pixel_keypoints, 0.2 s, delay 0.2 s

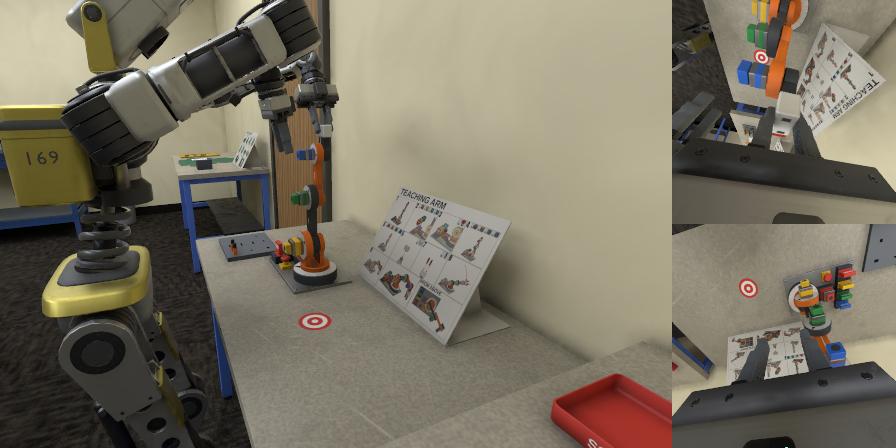R -124 -186 943, 20 91 36, -40 -26 88, 44. L -33 -261 1053, 21 96 -19, 92 -12 38, 26. Base. Camera 1242, -1 -96 -29

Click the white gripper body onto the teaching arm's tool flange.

R437309502453387501446383501 L478296500490356495483355504
